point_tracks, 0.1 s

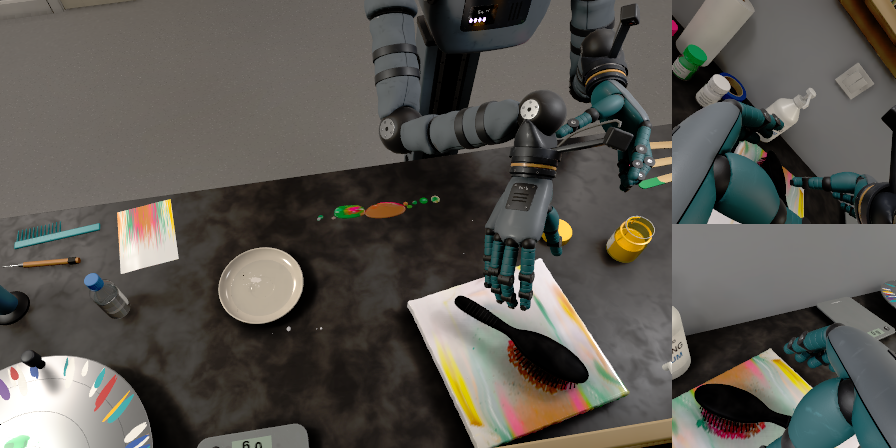R 285 70 724, 33 81 48, -64 56 -52, 96, tips 15 -12 123, 22 106 124, 4 107 126, -13 107 122, -28 104 102. L 383 -104 755, -68 68 -27, -73 -60 33, 96, tips 15 12 123, 21 -106 124, 4 -106 125, -13 -107 122, -28 -104 102. Camera 841, -5 -56 -83
0: (524.7, 201.9, 0.666)
1: (555.0, 248.6, 0.754)
2: (519.1, 299.5, 0.693)
3: (0.015, -0.012, 0.123)
4: (0.022, 0.106, 0.124)
5: (0.004, 0.107, 0.126)
6: (-0.013, 0.107, 0.122)
7: (-0.028, 0.104, 0.102)
10: (638.7, 102.0, 0.787)
11: (561.3, 130.7, 0.774)
12: (632.2, 174.6, 0.735)
13: (0.015, 0.012, 0.123)
14: (0.021, -0.106, 0.124)
15: (0.004, -0.106, 0.125)
16: (-0.013, -0.107, 0.122)
17: (-0.028, -0.104, 0.102)

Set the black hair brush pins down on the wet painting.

done
